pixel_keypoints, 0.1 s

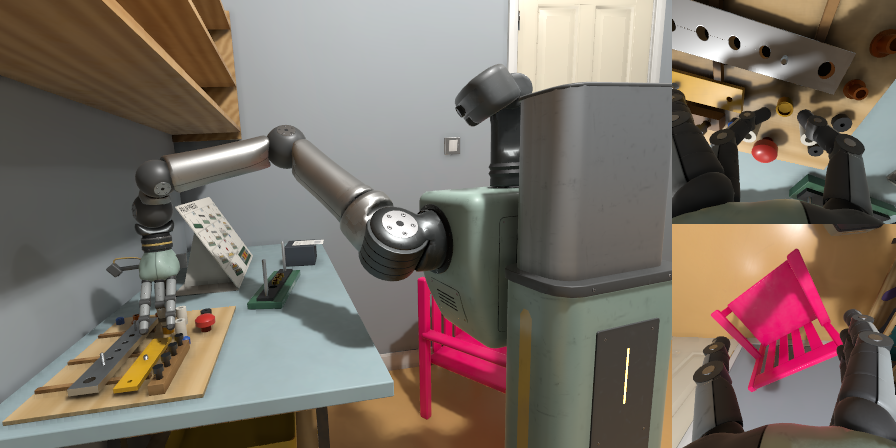R 637 -17 1199, 6 99 15, -96 9 -26, 126, tips 0 -75 145, 23 74 147, 0 74 147, -23 74 147. L -371 201 740, 7 99 10, -32 -7 94, 31, tips 0 25 145, 23 -103 129, 0 -23 147, -23 -103 129. Base. Camera 338, -6 -99 -15

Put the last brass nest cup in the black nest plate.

R678441500 L325564502333638498330649507t500500500i500500500m500500500r500500500 B500500500
